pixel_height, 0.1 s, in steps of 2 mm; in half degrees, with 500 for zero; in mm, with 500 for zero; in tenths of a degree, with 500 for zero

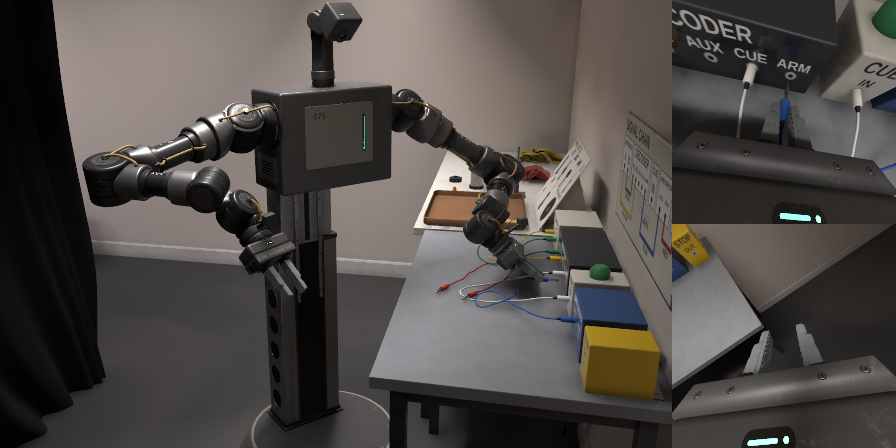R -96 529 1234, 58 68 -46, -62 0 -79, 34. L 544 676 1647, 76 62 -20, -25 0 -97, 12. Base. Camera 1551, 0 30 95, 100 2 0

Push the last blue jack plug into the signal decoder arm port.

R293289511 L539276437499499500488 B500500500
